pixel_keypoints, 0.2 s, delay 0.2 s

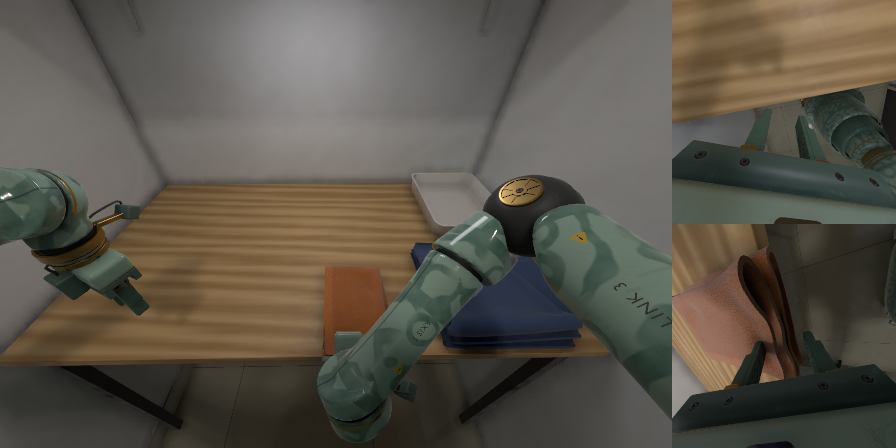R 21 269 488, 0 33 94, 0 94 -33, 53. L -353 134 417, 1 76 65, 91 26 -31, 35. Base. Head 0 40. Camera 1311, 0 -76 -65

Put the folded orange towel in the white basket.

R513716505509671499510720508 L248543501 B500500500 E499500
